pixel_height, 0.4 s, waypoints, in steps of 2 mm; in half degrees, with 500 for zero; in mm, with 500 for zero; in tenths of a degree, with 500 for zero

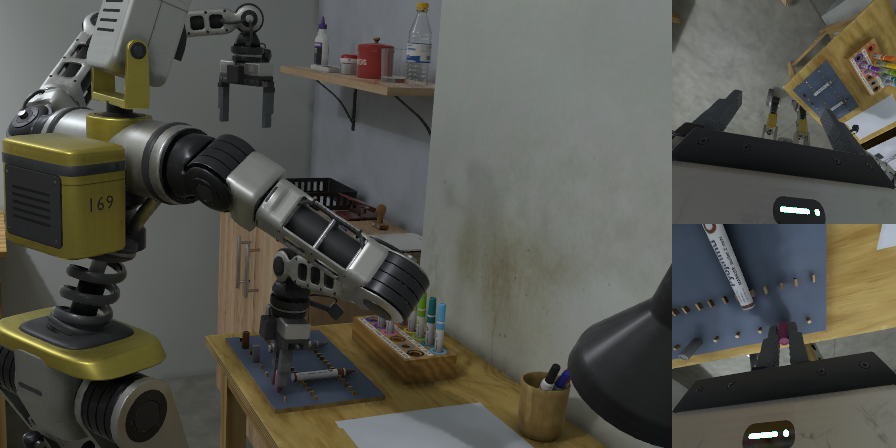R -66 612 1366, -8 100 -3, 38 0 -93, 13. L -183 200 1764, 0 100 0, 81 0 -58, 110. Base. Camera 1400, 1 23 97, 100 -6 0

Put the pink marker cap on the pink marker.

R300344418500500500487 L244118600
